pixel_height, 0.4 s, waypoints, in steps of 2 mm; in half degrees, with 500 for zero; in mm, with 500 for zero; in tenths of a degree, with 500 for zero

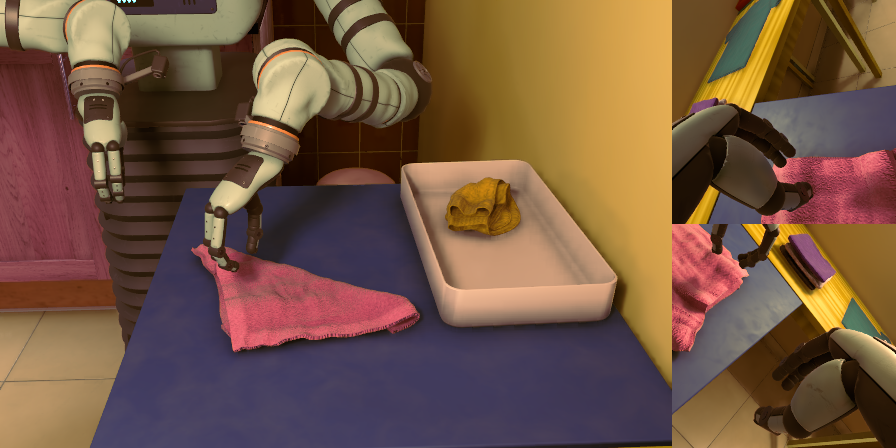R -281 370 787, 0 100 1, 14 1 -99, 28, tips 13 19 105, 18 60 106, 4 60 105. L -114 398 670, 3 100 0, 59 -2 81, 26, tips 13 -20 104, 17 -59 105, 4 -58 105. Base. Camera 1271, 0 48 88, 100 1 0

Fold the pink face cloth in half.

R161203439501555500500t500500500i500500500m500500500 L240280430502540500501t500500500m500499500 B500500500
